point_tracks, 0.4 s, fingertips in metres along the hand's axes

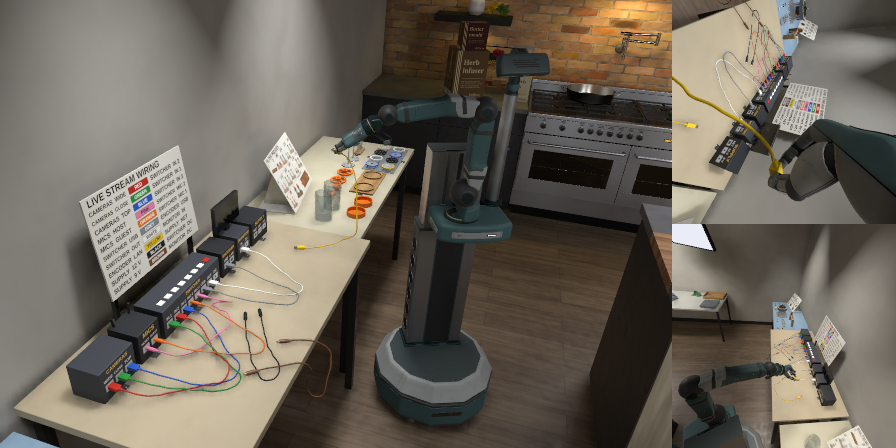R 11 -285 2113, -54 32 78, -69 36 -63, 2, tips 15 35 124, 16 59 125, 6 45 63. Base. Camera 2043, 3 -88 -48
0: (355.6, 135.8, 2.020)
1: (339.9, 148.8, 2.120)
2: (335.9, 150.3, 2.106)
3 thumb: (0.015, 0.035, 0.124)
4 index: (0.016, 0.059, 0.125)
5 middle: (0.006, 0.045, 0.063)
base: (0.000, 0.000, 0.000)

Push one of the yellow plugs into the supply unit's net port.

0: (362.2, 158.5, 2.011)
1: (344.7, 171.6, 2.106)
2: (341.5, 173.5, 2.092)
3 thumb: (0.018, 0.061, 0.113)
4 index: (0.021, 0.034, 0.113)
